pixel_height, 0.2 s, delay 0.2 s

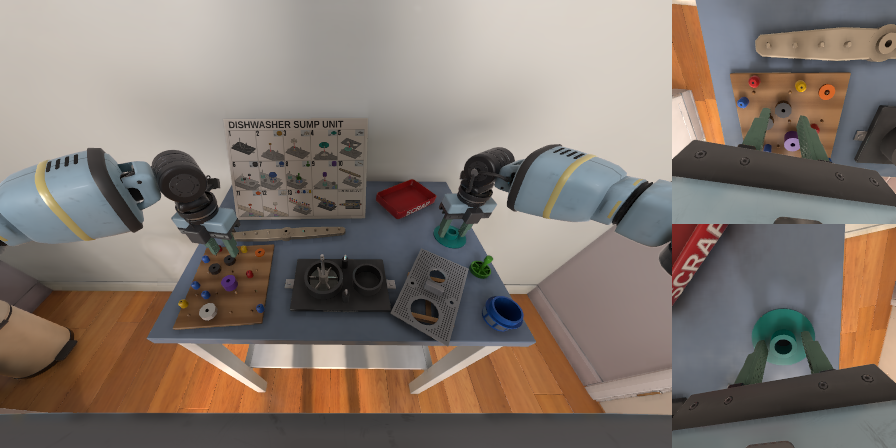R 326 468 421, 0 100 0, 100 0 4, 48. L -267 428 327, 1 100 0, 99 0 -17, 39. Base. Head 0 46. Camera 488, 0 72 69, 100 0 0

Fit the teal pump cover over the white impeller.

R451231020500500500478 L223249061 B500500500 E500500
